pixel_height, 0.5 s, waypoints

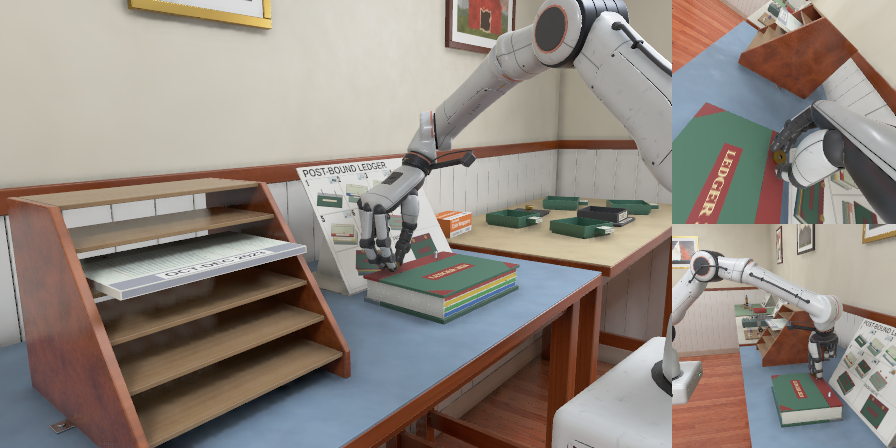R 109 270 1058, 0 100 1, -86 0 -51, 17, tips 13 45 177, 39 79 178, 16 88 178, -14 59 88, -31 58 80. Base. Camera 351, 0 18 98, 100 2 0

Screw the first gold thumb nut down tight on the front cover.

R391258081500500500487t514514496i490499498m491487497r500500499l500500500 B500500500
